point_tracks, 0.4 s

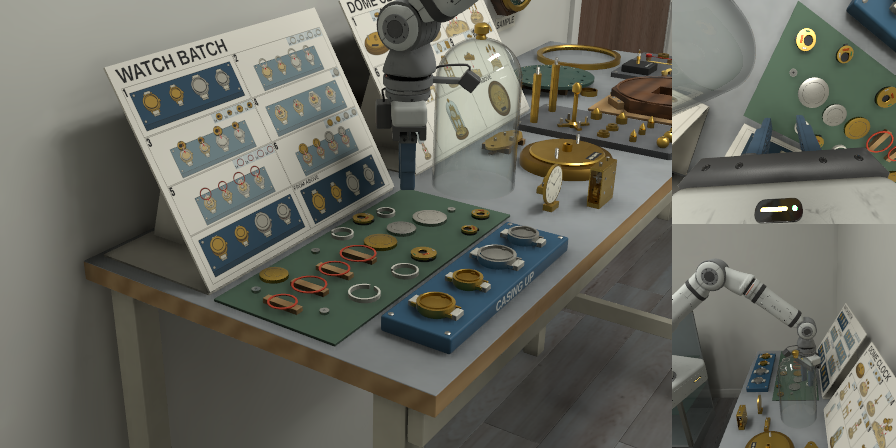R 103 -71 1396, 2 91 41, -1 41 -91, 35. Camera 565, -1 -91 -41
0: (406.8, 95.5, 1.346)
1: (404.7, 168.1, 1.421)
2: (406.7, 181.7, 1.371)

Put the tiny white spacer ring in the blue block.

0: (385.5, 101.7, 1.318)
1: (386.0, 175.4, 1.392)
2: (384.3, 189.6, 1.343)
